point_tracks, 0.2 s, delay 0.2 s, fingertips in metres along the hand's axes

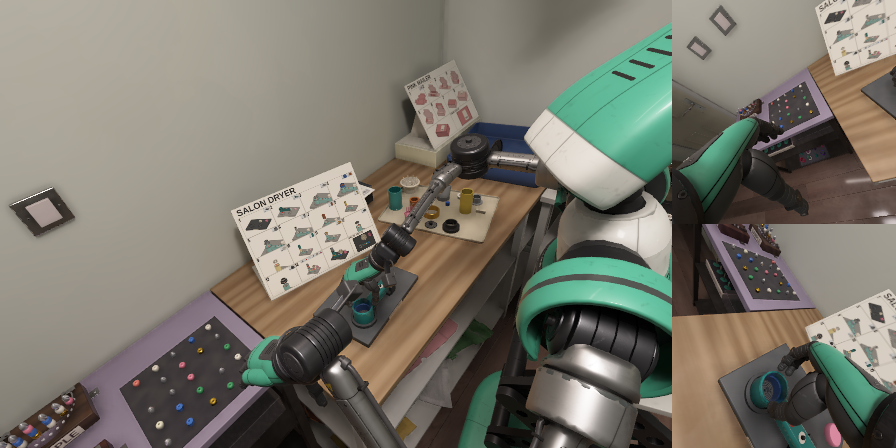R 66 202 914, 15 79 59, -98 2 22, 47, tips 16 15 125, 24 77 126, 6 77 126, -10 43 56, -22 42 51. L -73 254 557, 15 79 59, 84 21 -49, 96, tips 15 12 123, 21 -106 124, 4 -106 125, -13 -107 122, -28 -104 102. Base. Camera 799, -15 -79 -59
0: (355.0, 267.0, 0.843)
1: (373.0, 300.1, 0.907)
2: (347.7, 299.4, 0.922)
3 thumb: (0.016, 0.015, 0.125)
4 index: (0.024, 0.077, 0.126)
5 middle: (0.006, 0.077, 0.126)
6 ring: (-0.010, 0.043, 0.056)
7 little: (-0.022, 0.042, 0.051)
10: (270.3, 336.7, 0.486)
11: (319.3, 398.2, 0.529)
12: (262.7, 366.4, 0.586)
13 thumb: (0.015, 0.012, 0.123)
14 index: (0.021, -0.106, 0.124)
15 middle: (0.004, -0.106, 0.125)
16 ring: (-0.013, -0.107, 0.122)
17 little: (-0.028, -0.104, 0.102)
base: (0.000, 0.000, 0.000)

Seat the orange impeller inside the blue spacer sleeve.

0: (353.9, 261.4, 0.832)
1: (374.1, 295.4, 0.894)
2: (344.7, 294.7, 0.911)
3 thumb: (0.015, 0.012, 0.125)
4 index: (0.024, 0.083, 0.126)
5 middle: (0.006, 0.083, 0.126)
6 ring: (-0.010, 0.041, 0.062)
7 little: (-0.021, 0.039, 0.058)
10: (270.4, 336.6, 0.486)
11: (319.4, 398.1, 0.529)
12: (262.7, 366.3, 0.586)
